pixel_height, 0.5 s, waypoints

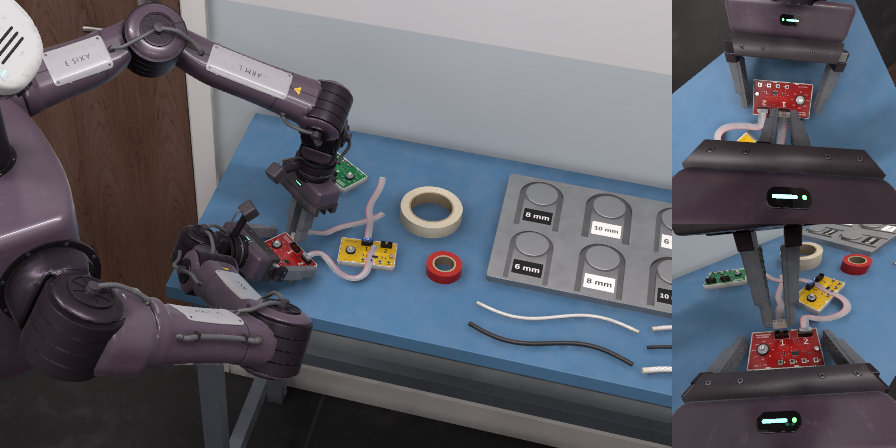R -50 1380 1382, 70 50 51, 59 0 -81, 110. L -36 1343 1395, -21 97 -14, -58 -1 82, 16. Base. Camera 1398, 2 69 72, 100 -2 0

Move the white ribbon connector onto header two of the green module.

R265242068498498501500 L297198130498510497484 B500500500
